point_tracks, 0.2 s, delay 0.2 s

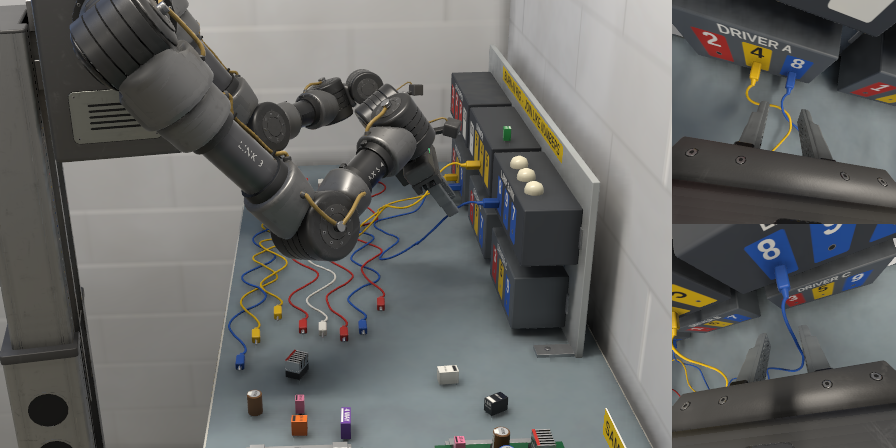R 195 -39 1634, 56 67 48, 2 57 -82, 37. L 188 -134 2042, 62 73 29, 2 35 -94, 37. Base. Camera 813, -2 -91 -41
0: (411.4, 150.8, 1.576)
1: (445.9, 191.2, 1.657)
2: (449.8, 209.3, 1.610)
10: (388.8, 118.3, 2.008)
11: (423.6, 164.6, 2.015)
12: (420.7, 157.1, 2.069)
base: (0.000, 0.000, 0.000)

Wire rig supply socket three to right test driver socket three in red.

0: (411.7, 151.0, 1.576)
1: (446.1, 191.5, 1.657)
2: (450.0, 209.5, 1.611)
10: (389.0, 118.4, 2.008)
11: (423.8, 164.7, 2.016)
12: (420.9, 157.2, 2.069)
base: (-0.009, 0.000, -0.009)
